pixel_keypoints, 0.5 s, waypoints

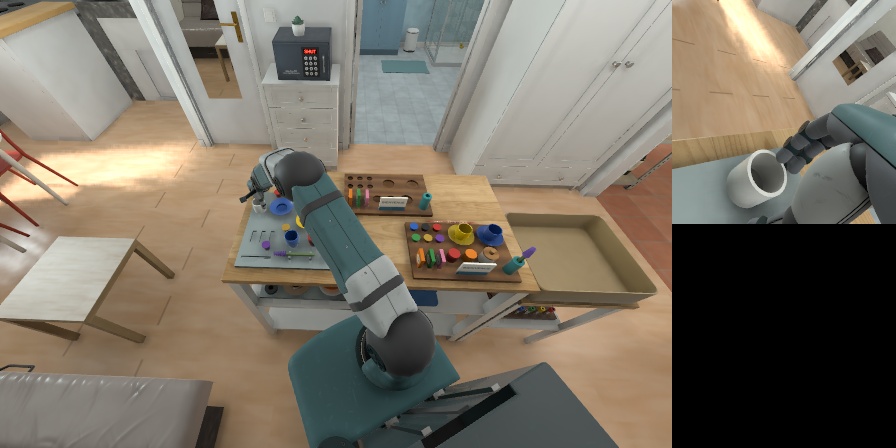R -309 -95 1014, -1 60 80, -56 -67 49, 57, tips 15 11 124, 21 83 125, 4 83 126. Base. Head -24 53. Camera 1644, 0 -61 -80

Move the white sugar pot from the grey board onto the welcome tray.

R414431499424471502417456496t500500500i500500500m500500500 B500500500
